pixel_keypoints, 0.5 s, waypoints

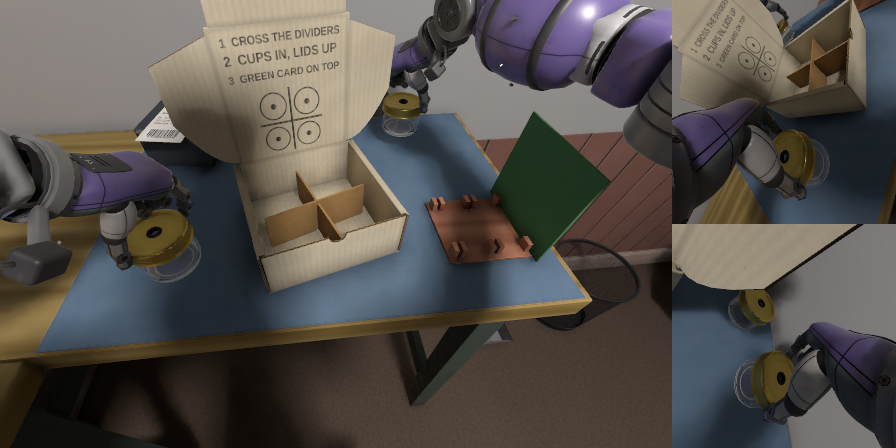R 138 -253 620, 25 38 89, -77 -47 43, 51, tips 15 1 124, 15 91 125, 6 44 65, -10 41 57. L -221 9 375, -23 55 81, -47 67 -58, 52, tips 15 0 125, 15 -89 126, 6 -44 66, -10 -41 58. Base. Camera 395, 0 -67 -75

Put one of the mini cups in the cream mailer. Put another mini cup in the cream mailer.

R603235280611334333579322320t501516500i501485500m500501498r499501499 L379288381372460415404414404t500488501i501513500m500499496r500499498 B500500500
